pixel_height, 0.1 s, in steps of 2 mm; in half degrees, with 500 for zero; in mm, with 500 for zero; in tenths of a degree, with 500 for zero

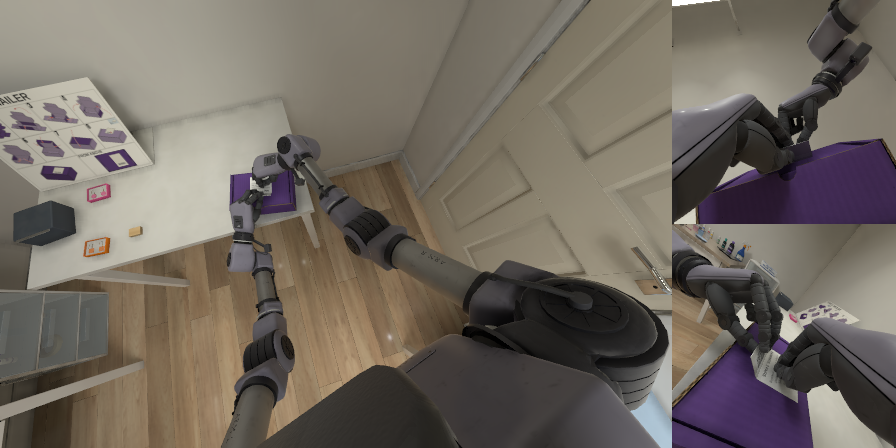R -252 700 380, -34 94 -3, -93 -34 -11, 0, tips 15 47 122, 21 52 126, 5 46 123, -12 43 56, -28 40 51. L -258 689 332, 23 41 88, 15 88 -45, 0, tips 13 -36 124, 21 -50 125, 5 -51 125, -12 -43 56, -28 -40 51. Base. Camera 1583, 0 95 32, 100 0 0

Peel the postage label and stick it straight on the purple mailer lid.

R264185437499500499501t506532478i498475487m500483489r500500500l500500500 L258195448500500500501t501500499i500498500m500498500r500500500l500500500 B500500500
